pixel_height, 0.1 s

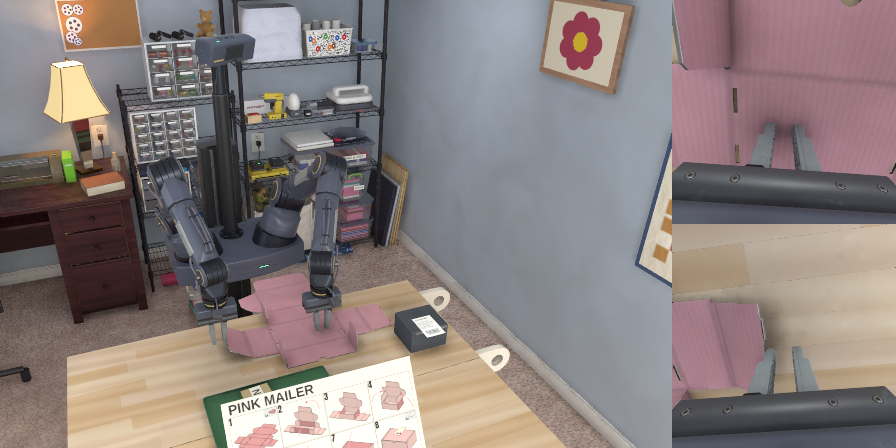R -329 1072 1355, 0 100 0, -93 0 -36, 19. L -35 1105 1464, 0 100 0, -93 0 -36, 20. Base. Camera 1120, 0 46 89, 100 -1 0

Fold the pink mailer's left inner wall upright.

R221334058500500500501 L321326007500500500501 B500500500
